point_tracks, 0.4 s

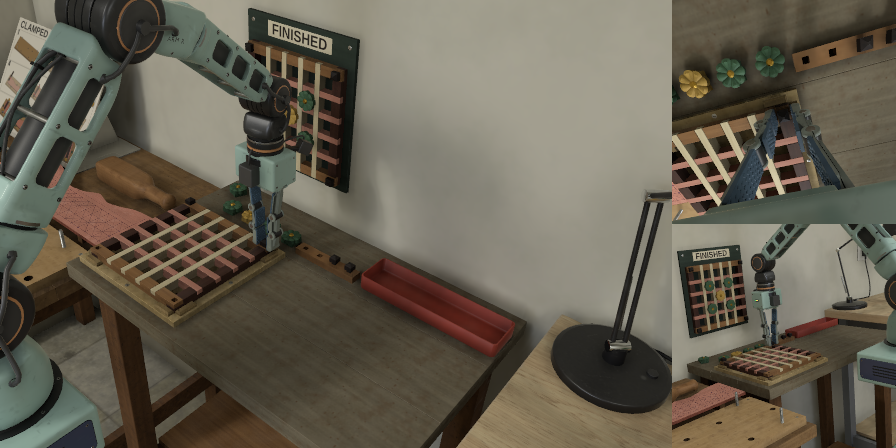R -132 22 1187, -5 84 54, 78 37 -51, 23. Base. Camera 725, 5 -84 -55
0: (264.7, 178.8, 1.123)
1: (256.9, 230.5, 1.198)
2: (273.4, 239.2, 1.177)
base: (0.000, 0.000, 0.000)

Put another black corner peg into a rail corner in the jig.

0: (265.8, 172.4, 1.116)
1: (257.8, 224.7, 1.192)
2: (274.4, 233.4, 1.170)
